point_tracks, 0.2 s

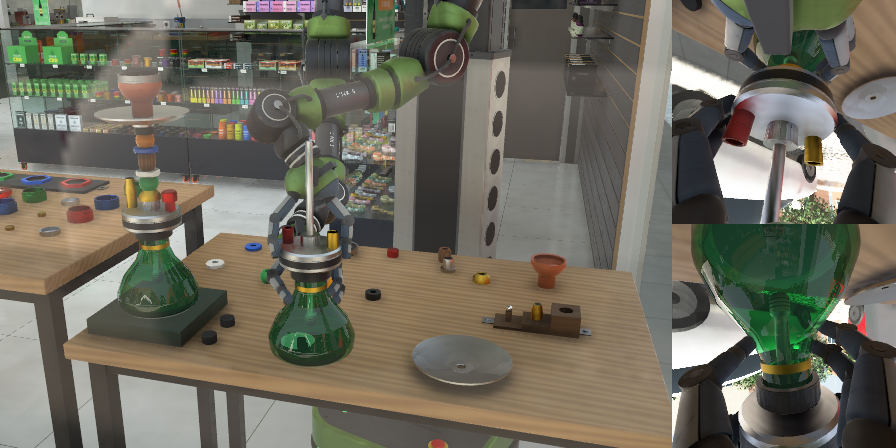R -43 119 1171, 20 71 -67, 97 -8 21, 62, tips 0 -39 145, 12 45 146, -12 34 146. L -42 42 1143, -1 99 -14, 99 3 13, 99, tips 0 59 145, 12 -56 147, -12 -57 146. Base. Camera 1277, 0 -95 -31
0: (297.6, 241.5, 1.251)
1: (285.6, 295.6, 1.162)
2: (332.8, 290.9, 1.179)
3: (0.000, -0.039, 0.145)
4: (0.012, 0.045, 0.146)
5: (-0.012, 0.034, 0.146)
10: (310.7, 177.5, 1.160)
11: (344.9, 249.5, 1.150)
12: (273.5, 247.6, 1.135)
13: (0.000, 0.059, 0.145)
14: (0.012, -0.056, 0.147)
15: (-0.012, -0.057, 0.146)
base: (0.000, 0.000, 0.000)

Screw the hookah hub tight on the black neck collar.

0: (298.1, 241.8, 1.252)
1: (290.4, 295.3, 1.165)
2: (329.1, 291.6, 1.179)
3: (0.000, -0.006, 0.135)
4: (0.012, 0.018, 0.142)
5: (-0.012, 0.007, 0.139)
10: (324.2, 179.0, 1.155)
11: (339.8, 254.6, 1.129)
12: (280.9, 243.9, 1.156)
13: (0.000, 0.056, 0.146)
14: (0.012, -0.052, 0.147)
15: (-0.012, -0.055, 0.147)
